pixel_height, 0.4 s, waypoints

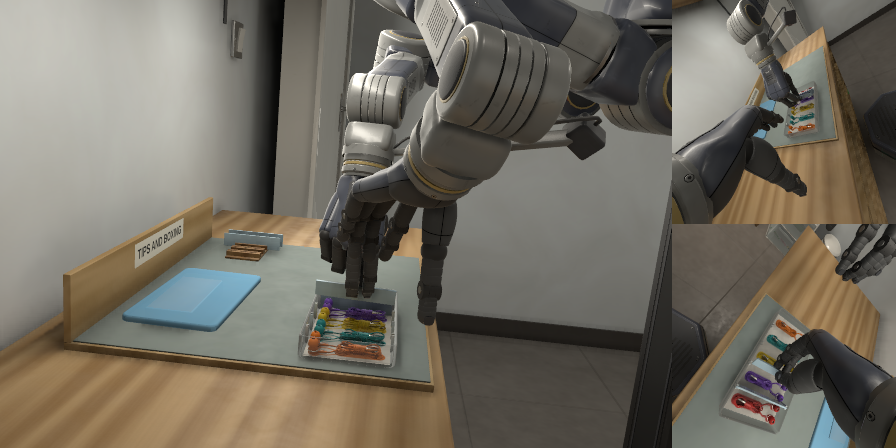R 51 243 792, 0 94 33, -15 33 -93, 0, tips 14 41 124, 24 53 125, 6 54 125, -10 42 56, -22 42 51. L 75 168 579, -6 98 19, 30 20 -93, 96, tips 15 12 123, 21 -106 124, 4 -106 125, -13 -107 122, -28 -104 102. Base. Camera 313, 2 21 98, 100 -8 0

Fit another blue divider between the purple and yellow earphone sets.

R360286066500500500500t502517493i497491496m500493497r500499501l501498501 L401277145 B500501500
